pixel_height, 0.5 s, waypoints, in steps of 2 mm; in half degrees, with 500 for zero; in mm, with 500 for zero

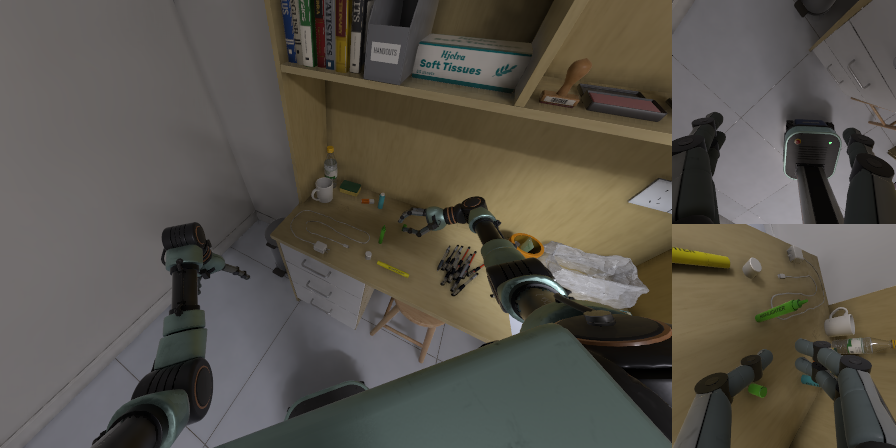R 263 653 556, -76 59 27, -41 -76 51, 24, tips 0 -21 146, 12 20 147, -12 20 147. L -367 669 326, 0 100 0, 96 0 28, 126, tips 0 75 145, 12 -74 147, -12 -74 147. Camera 1512, 0 76 65, 100 0 0

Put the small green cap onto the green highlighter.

R407218420539439418500i500500500m500500500 L221281421500500500500
